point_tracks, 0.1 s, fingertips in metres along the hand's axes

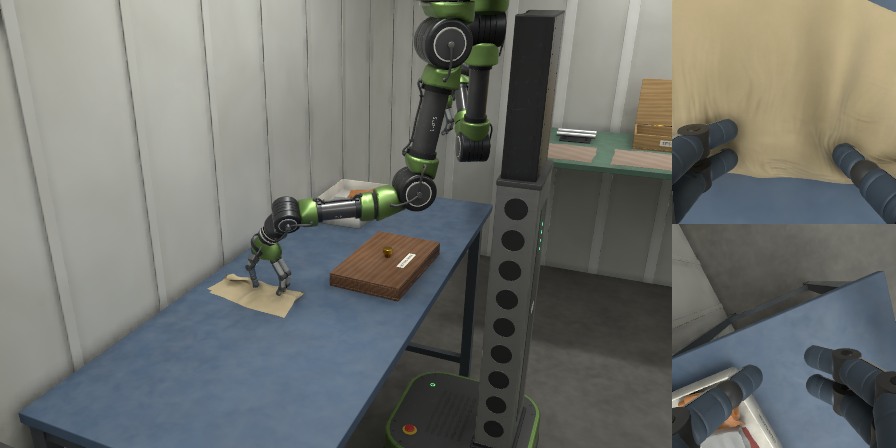R 392 -357 2358, 2 93 37, 74 23 -63, 30, tips 0 -24 146, 12 23 147, -12 23 147. L -188 172 1740, 1 93 37, -88 -16 44, 67, tips 0 44 146, 12 -41 147, -12 -40 147. Base. Camera 1690, -1 -93 -38
0: (440.0, 96.8, 2.313)
1: (433.2, 127.7, 2.373)
2: (444.4, 129.5, 2.342)
3 thumb: (0.000, -0.024, 0.146)
4 index: (0.012, 0.023, 0.147)
5 middle: (-0.012, 0.023, 0.147)
10: (265.1, 245.4, 1.695)
11: (254.6, 281.5, 1.759)
12: (280.7, 288.0, 1.721)
13 thumb: (0.000, 0.044, 0.146)
14 index: (0.012, -0.041, 0.147)
15 middle: (-0.012, -0.040, 0.147)
base: (0.000, 0.000, 0.000)

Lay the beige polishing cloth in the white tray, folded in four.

0: (440.1, 96.8, 2.313)
1: (433.2, 127.7, 2.373)
2: (444.4, 129.5, 2.342)
10: (269.2, 247.2, 1.692)
11: (259.1, 283.4, 1.756)
12: (284.8, 289.8, 1.718)
13 thumb: (0.000, 0.042, 0.146)
